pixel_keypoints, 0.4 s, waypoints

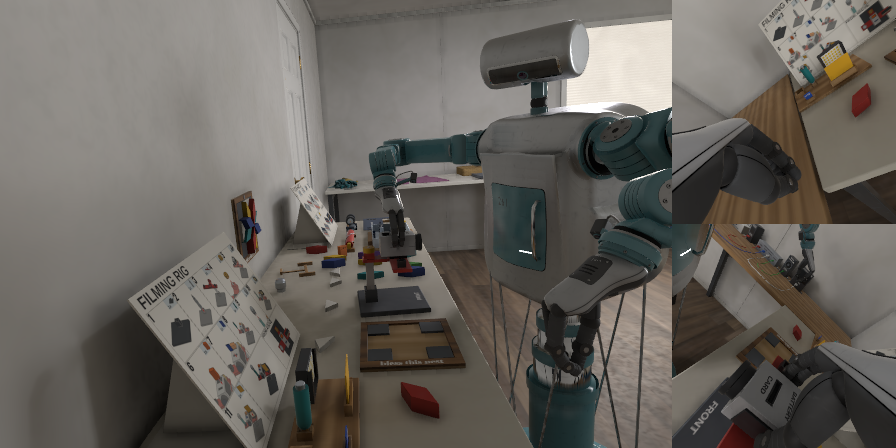R 160 38 1154, 9 98 20, -3 20 -98, 58, tips 14 8 124, 24 80 125, 6 81 125. L 299 172 550, 8 98 19, 97 -12 23, 0, tips 14 -44 124, 24 -51 125, 6 -53 125. Base. Camera 454, -8 -98 -19

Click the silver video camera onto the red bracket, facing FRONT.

R555431493557493500560505485t501492499i500510500m500510500 L736566501t501498499i500502500m500502500 B500499500
